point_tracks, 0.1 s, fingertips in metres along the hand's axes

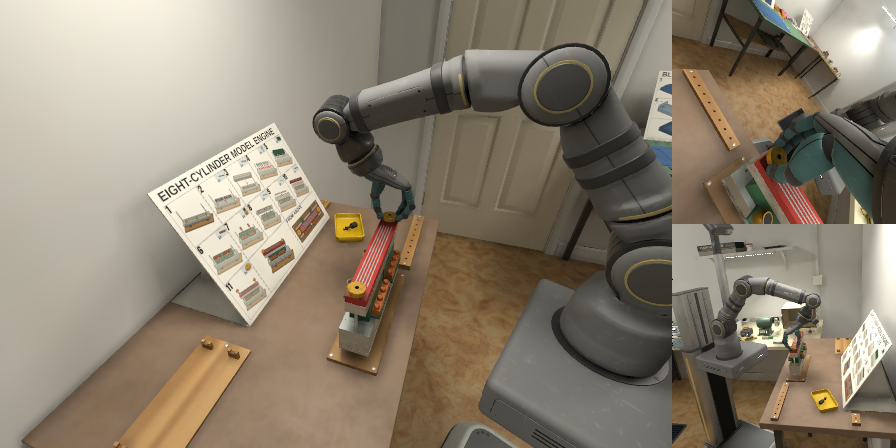R 106 -20 671, 0 84 55, 100 4 -6, 22, tips 11 22 104, 20 56 105, 5 57 105. Base. Camera 521, -1 -84 -54
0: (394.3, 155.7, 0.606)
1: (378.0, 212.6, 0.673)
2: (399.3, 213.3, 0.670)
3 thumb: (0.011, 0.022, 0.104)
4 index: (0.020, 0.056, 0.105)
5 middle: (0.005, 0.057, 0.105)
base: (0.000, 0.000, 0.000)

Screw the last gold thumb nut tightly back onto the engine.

0: (393.9, 155.6, 0.606)
1: (377.7, 211.9, 0.675)
2: (400.2, 213.8, 0.668)
3 thumb: (0.011, 0.020, 0.104)
